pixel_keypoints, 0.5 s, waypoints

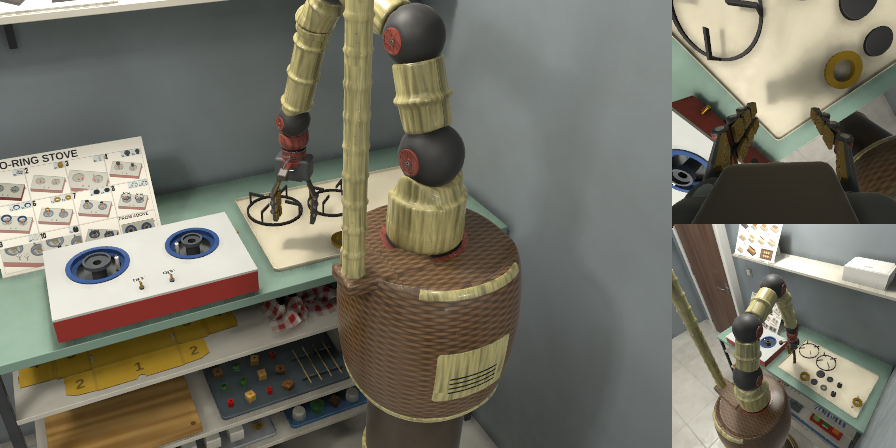R -110 -24 1800, -2 84 54, 97 14 -19, 86. Base. Camera 1079, 1 -84 -55

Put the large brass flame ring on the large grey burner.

R508435524489489522526495524 B500500500
